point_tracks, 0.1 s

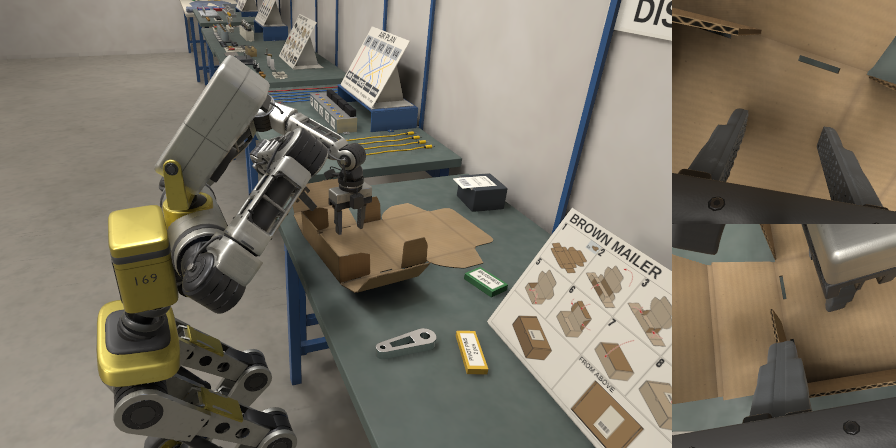R -68 -52 1390, 52 58 62, 43 45 -78, 0. L 38 8 1408, -1 87 49, 88 -23 42, 59. Base. Camera 724, 1 -87 -48
0: (284.9, 176.4, 1.316)
1: (308.9, 202.7, 1.398)
2: (311.7, 205.8, 1.382)
10: (349.6, 186.8, 1.350)
11: (360.6, 222.6, 1.425)
12: (336.3, 229.0, 1.392)
base: (0.000, 0.000, 0.000)

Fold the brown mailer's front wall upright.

0: (284.8, 180.2, 1.322)
1: (307.9, 207.2, 1.403)
2: (310.8, 210.2, 1.388)
10: (362.2, 178.5, 1.364)
11: (371.6, 213.8, 1.442)
12: (349.3, 221.1, 1.403)
